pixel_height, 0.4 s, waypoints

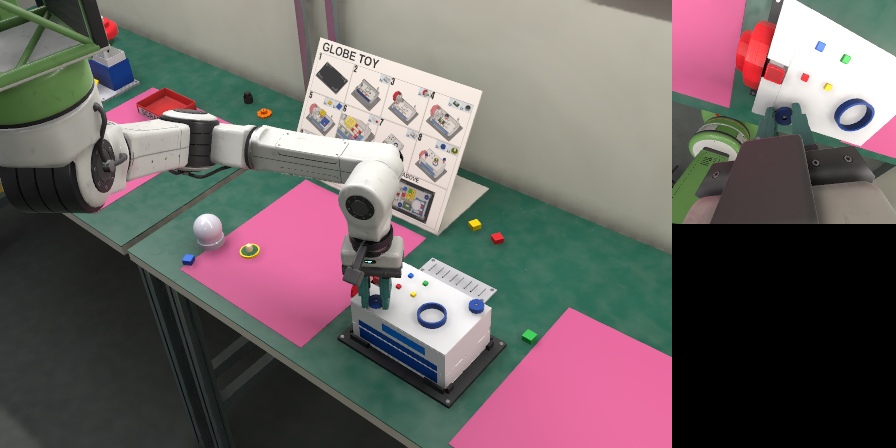R -12 957 949, 0 100 0, 99 0 -17, 23. Base. Camera 1068, -5 64 77, 100 8 0

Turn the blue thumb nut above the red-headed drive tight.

R375298112500572500489 B500500500
